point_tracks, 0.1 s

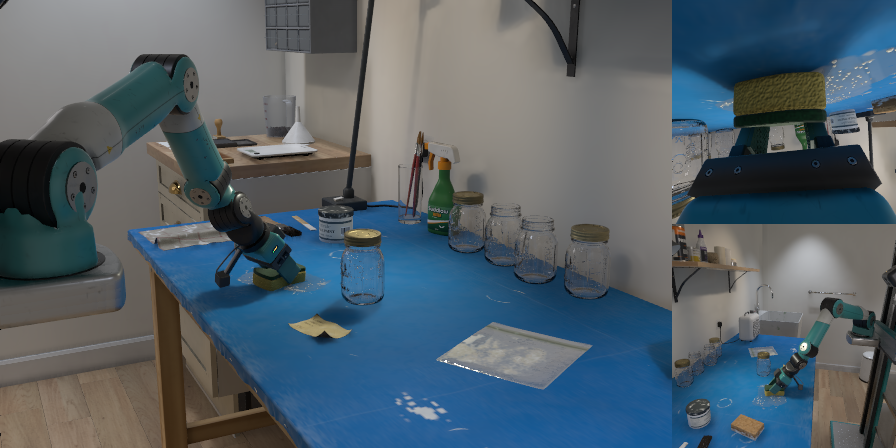R -107 93 1603, 49 62 62, -68 -18 71, 42. Camera 512, -1 -97 -25
0: (249.3, 232.7, 1.529)
1: (291.8, 272.4, 1.581)
2: (272.5, 265.5, 1.625)

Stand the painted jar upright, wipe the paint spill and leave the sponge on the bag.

0: (259.3, 236.1, 1.506)
1: (301.7, 276.3, 1.558)
2: (282.9, 269.8, 1.600)
